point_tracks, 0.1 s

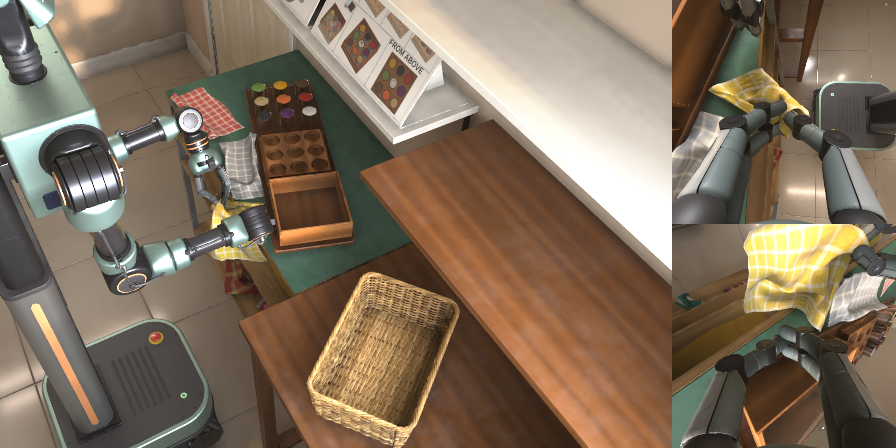R -209 8 1901, -8 5 100, -18 -98 3, 0, tips 0 -5 144, 12 3 146, -12 4 146. L -321 -69 1948, 30 88 35, -87 41 -29, 0, tips 0 7 146, 12 -5 147, -12 -1 145. Base. Camera 1484, 3 -65 -76
0: (256.0, 224.0, 1.782)
1: (257.9, 229.6, 1.901)
2: (256.6, 222.3, 1.901)
3: (0.000, -0.005, 0.144)
4: (0.012, 0.003, 0.146)
5: (-0.012, 0.004, 0.146)
10: (202.5, 158.2, 1.905)
11: (215.3, 199.6, 1.945)
12: (221.9, 196.7, 1.951)
13: (0.000, 0.007, 0.146)
14: (0.012, -0.005, 0.147)
15: (-0.012, -0.001, 0.145)
base: (0.000, 0.000, 0.000)

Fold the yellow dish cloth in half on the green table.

0: (257.0, 226.2, 1.790)
1: (258.8, 231.7, 1.909)
2: (257.5, 224.4, 1.910)
10: (201.9, 158.2, 1.905)
11: (214.6, 199.6, 1.945)
12: (221.2, 196.7, 1.951)
13: (0.000, -0.026, 0.124)
14: (0.012, 0.021, 0.131)
15: (-0.012, 0.020, 0.133)
